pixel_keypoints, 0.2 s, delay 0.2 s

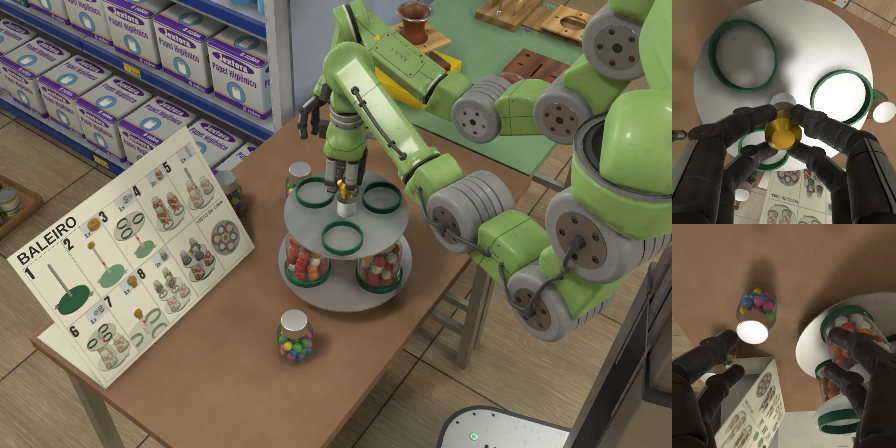R -18 -174 1549, -20 83 51, 78 46 -43, 79, tips 19 -48 146, 18 48 147, -18 47 146, -18 -47 147. L 19 -73 1351, -1 68 73, -25 71 -66, 10, tips 19 12 146, 18 -14 146, -18 -12 145, -18 11 145. Base. Camera 1197, 0 -68 -73

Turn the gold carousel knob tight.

R502295499474361499508388500t500500500i500500500m500500500r500500500 L511363499505441504515436494t499489495i500518492m500516493r500485493 B500500500
